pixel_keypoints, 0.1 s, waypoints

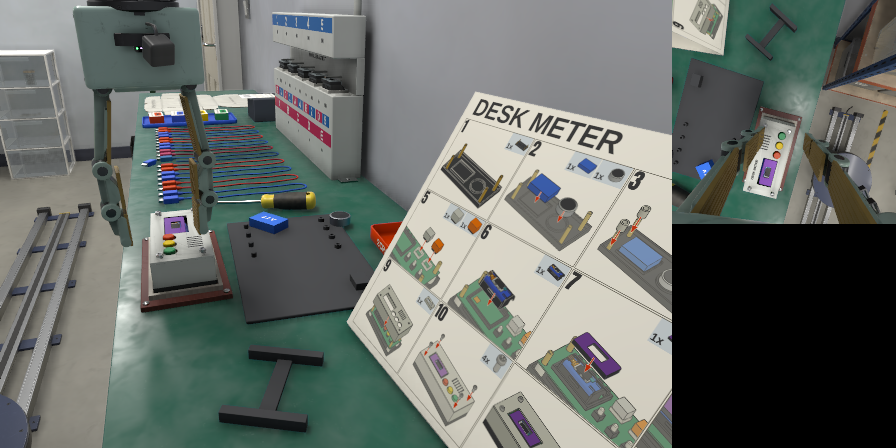R -214 -7 616, -1 92 39, -90 16 -40, 77. Base. Camera 346, 1 -92 -40

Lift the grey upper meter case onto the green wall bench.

R327332589380459579292472588 B500500500
